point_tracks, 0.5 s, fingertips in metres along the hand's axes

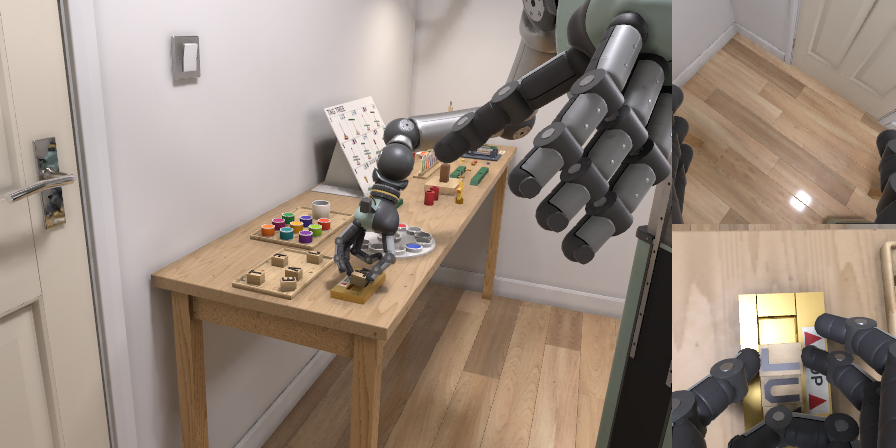R 48 93 1160, -32 94 -13, -91 -26 32, 26, tips 0 -25 145, 23 29 146, 0 19 147, -23 -22 97. L 97 -33 342, -73 68 10, -16 -32 94, 126, tips 0 76 145, 23 -74 147, 0 -74 147, -23 -74 147. Base. Camera 504, 3 -95 -32
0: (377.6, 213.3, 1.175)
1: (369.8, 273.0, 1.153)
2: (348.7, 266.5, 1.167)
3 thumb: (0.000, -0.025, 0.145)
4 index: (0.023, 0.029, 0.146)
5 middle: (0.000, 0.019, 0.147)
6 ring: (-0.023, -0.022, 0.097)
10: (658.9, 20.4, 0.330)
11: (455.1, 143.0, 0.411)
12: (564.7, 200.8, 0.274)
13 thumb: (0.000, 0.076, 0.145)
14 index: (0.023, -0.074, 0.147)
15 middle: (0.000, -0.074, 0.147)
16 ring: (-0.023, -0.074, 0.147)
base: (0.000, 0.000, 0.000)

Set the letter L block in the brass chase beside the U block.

0: (377.3, 215.0, 1.176)
1: (367.1, 273.8, 1.155)
2: (352.8, 269.7, 1.165)
3 thumb: (0.000, -0.018, 0.144)
5 middle: (0.000, 0.009, 0.144)
10: (658.9, 20.5, 0.330)
11: (455.0, 143.0, 0.411)
12: (564.6, 201.1, 0.274)
